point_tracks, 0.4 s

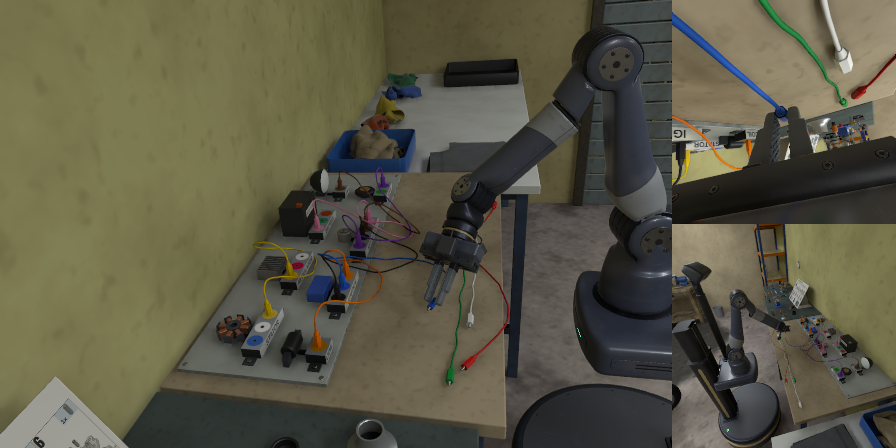R 191 142 1061, -39 90 -20, 82 23 -53, 12. Base. Camera 684, -11 -88 -46
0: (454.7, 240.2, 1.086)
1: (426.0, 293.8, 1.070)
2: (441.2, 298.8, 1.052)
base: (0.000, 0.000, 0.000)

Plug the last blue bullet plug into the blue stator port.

0: (443.0, 218.2, 1.045)
1: (418.4, 276.2, 1.032)
2: (428.6, 279.5, 1.027)
